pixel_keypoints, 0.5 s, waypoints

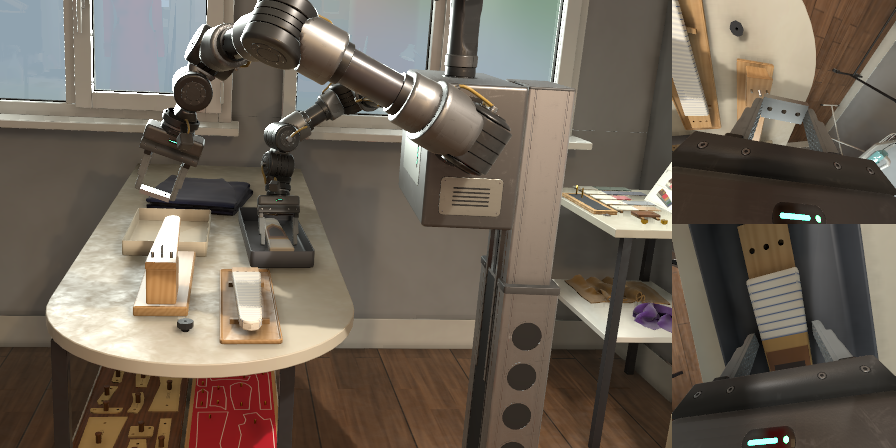R -154 45 2134, 3 99 -17, -98 -1 -19, 76. L -345 -69 1529, -38 87 31, -92 -32 -23, 57. Base. Camera 614, 6 -97 -25

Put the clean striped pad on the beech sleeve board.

R443429492462495492424495493 L341361500304436501337454499 B500500500
